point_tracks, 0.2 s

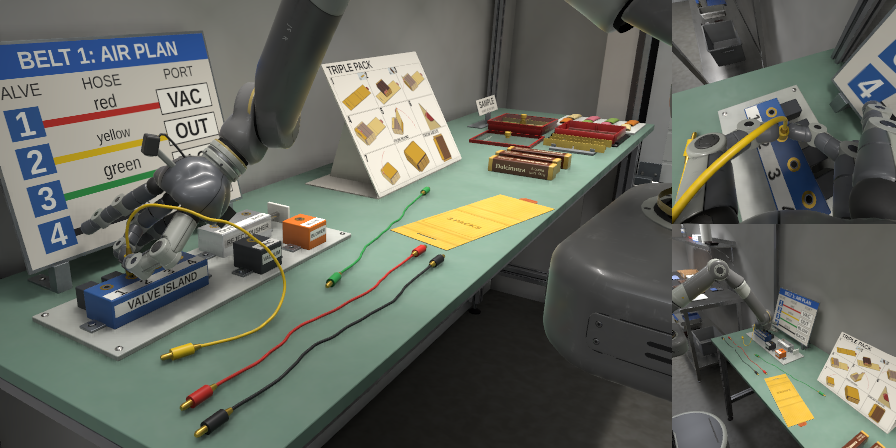R -278 54 852, -67 73 -14, -51 -30 81, 6, tips 0 -17 156, 30 108 170, 0 13 159, -30 108 169. Camera 406, 1 -94 -34
0: (187.4, 197.5, 0.869)
1: (125.9, 267.5, 0.841)
2: (121.0, 260.4, 0.863)
3: (0.000, -0.017, 0.156)
4: (0.030, 0.108, 0.170)
5: (0.000, 0.013, 0.159)
6: (-0.030, 0.108, 0.169)

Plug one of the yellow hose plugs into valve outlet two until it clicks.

0: (188.5, 207.0, 0.875)
1: (127.3, 276.3, 0.850)
2: (123.6, 270.8, 0.866)
3: (0.000, 0.002, 0.146)
4: (0.030, 0.105, 0.172)
5: (0.000, -0.016, 0.138)
6: (-0.030, 0.100, 0.174)
